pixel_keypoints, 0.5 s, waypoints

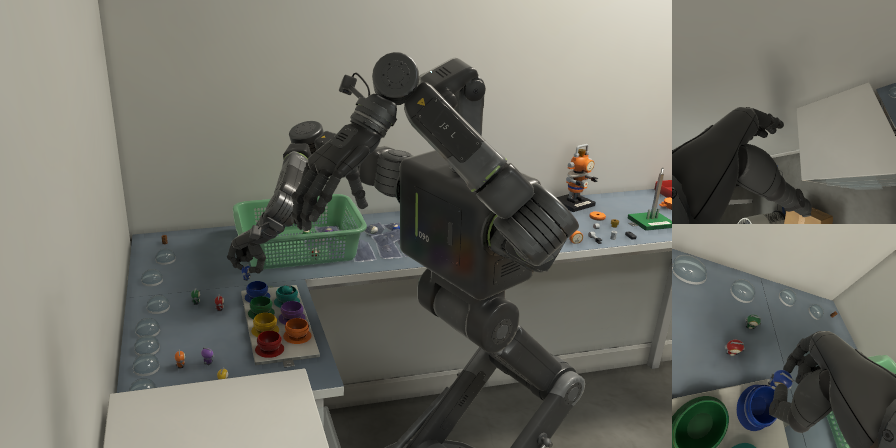R -231 124 1794, -2 91 42, -90 -20 39, 8, tips 18 30 106, 18 63 108, 6 44 66, -10 42 58, -22 41 53. L -8 -22 1082, 0 91 42, 84 -23 49, 96, tips 15 12 123, 21 -106 124, 4 -106 125, -13 -107 122, -28 -104 102. Base. Camera 952, 0 -91 -42

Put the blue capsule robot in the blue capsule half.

R419512501423576502418573501t500502499i501497498m500500500r500500500l500500500 L494368500524466500462490500 B500500500
